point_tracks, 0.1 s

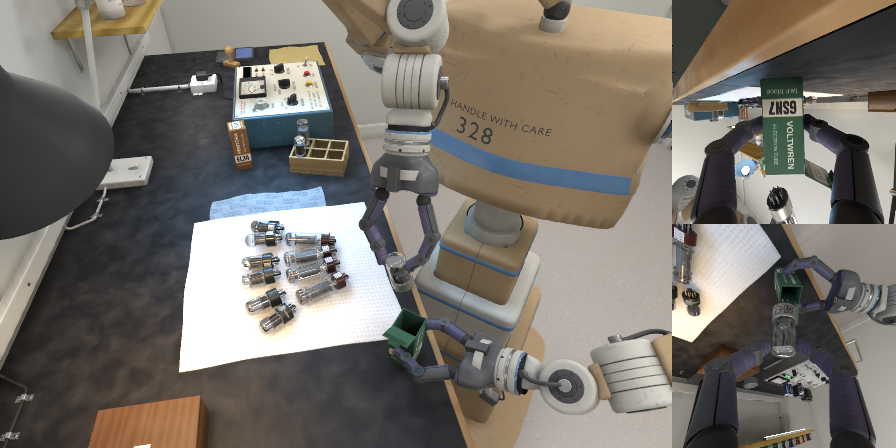R 86 49 603, -4 96 29, 85 18 -49, 25, tips 0 -21 146, 0 20 146. L 119 191 702, -78 -9 62, -54 58 -61, 36, tips 0 26 146, 0 -27 146. Camera 1468, -2 -73 -68
0: (403.3, 172.8, 0.569)
1: (381.6, 254.2, 0.614)
2: (411.1, 261.2, 0.592)
3: (0.000, -0.021, 0.146)
4: (0.000, 0.020, 0.146)
10: (480.8, 361.1, 0.628)
11: (400.0, 353.4, 0.685)
12: (415.3, 327.6, 0.720)
13: (0.000, 0.026, 0.146)
14: (0.000, -0.027, 0.146)

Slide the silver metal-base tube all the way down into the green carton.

0: (409.9, 190.0, 0.567)
1: (395.7, 274.2, 0.602)
2: (416.7, 277.8, 0.589)
3: (0.000, -0.013, 0.143)
4: (0.000, 0.008, 0.142)
10: (481.1, 361.6, 0.628)
11: (402.5, 350.4, 0.690)
12: (413.6, 331.5, 0.715)
13: (0.000, 0.021, 0.144)
14: (0.000, -0.019, 0.144)
